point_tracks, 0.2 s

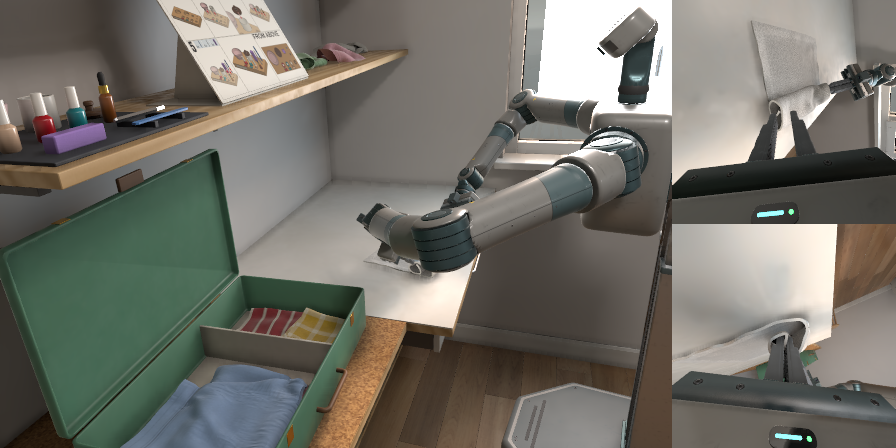R 363 44 1698, -42 78 -46, 56 -17 -81, 3. L 215 87 1480, 42 37 83, 37 -90 21, 24. Base. Camera 738, -7 -92 -38
0: (457.2, 208.2, 1.753)
1: (443.2, 237.0, 1.707)
2: (448.3, 236.0, 1.689)
10: (397.2, 239.4, 1.380)
11: (413.1, 246.6, 1.484)
12: (407.9, 260.8, 1.475)
base: (0.000, 0.000, 0.000)

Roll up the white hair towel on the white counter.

0: (457.2, 208.2, 1.753)
1: (443.4, 237.0, 1.706)
2: (448.0, 236.0, 1.690)
10: (394.2, 246.6, 1.382)
11: (412.6, 251.2, 1.484)
12: (406.0, 265.2, 1.480)
